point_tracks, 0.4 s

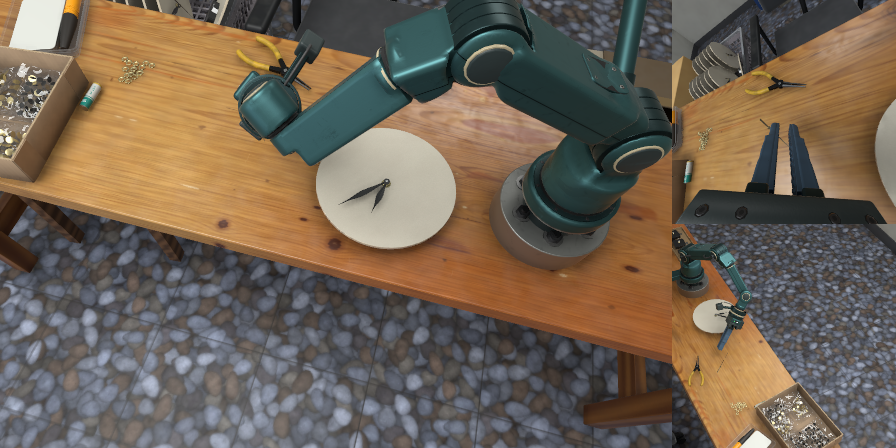R -95 -176 668, -13 -28 95, 75 60 28, 12. Camera 1293, 4 -46 -89
0: (269.5, 105.0, 0.554)
1: (261.2, 95.0, 0.663)
2: (278.7, 109.9, 0.672)

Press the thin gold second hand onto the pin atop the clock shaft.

0: (258.8, 112.7, 0.571)
1: (248.2, 98.7, 0.678)
2: (269.2, 106.3, 0.686)
